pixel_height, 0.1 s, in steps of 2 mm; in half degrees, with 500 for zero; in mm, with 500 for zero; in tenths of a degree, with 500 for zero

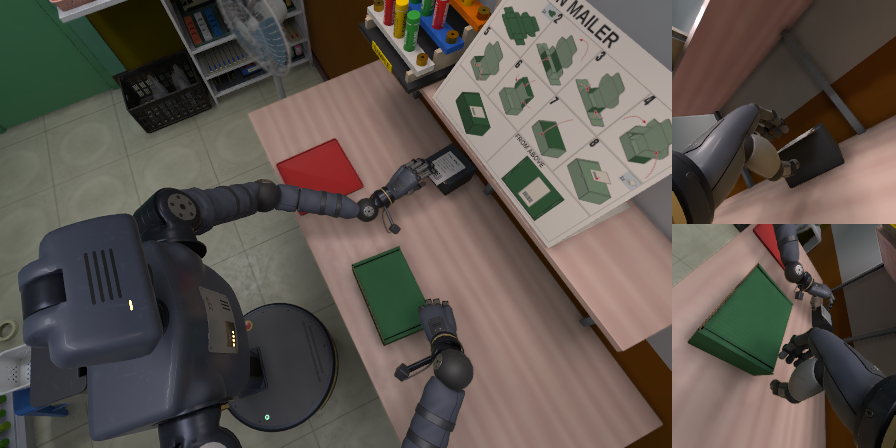R 174 952 129, 23 97 7, -25 -1 97, 36, tips 15 22 124, 21 72 125, 4 73 125, -12 73 122, -28 75 109. L 214 996 583, 74 47 48, -40 88 -25, 47, tips 15 -16 124, 21 -77 125, 4 -78 125, -12 -78 122, -27 -81 110. Base. Camera 1926, -7 91 40, 100 7 0

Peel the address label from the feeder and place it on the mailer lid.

R431323487500500500501t500499500i500500500m500501500r500500500l500500500 L429175464500500500492t500496500i500505500m500505500r500505500l500503500 B500500500
